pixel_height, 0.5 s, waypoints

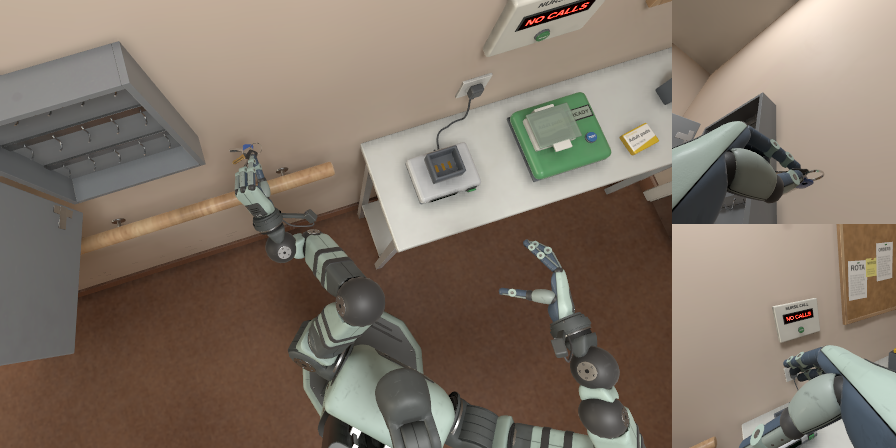R 324 813 74, -75 45 48, 47 -15 87, 81, tips 13 -10 103, 18 89 104, 3 90 105, -11 90 102. L -183 855 300, -13 -5 99, 40 91 10, 0, tips 13 -33 103, 17 -42 105, 5 -38 53, -8 -37 47. Camera 1281, -1 98 19, 100 1 0

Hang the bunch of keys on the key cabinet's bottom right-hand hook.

R516267468 L187179453532468490500t502488495i499513494m500500501r500500500
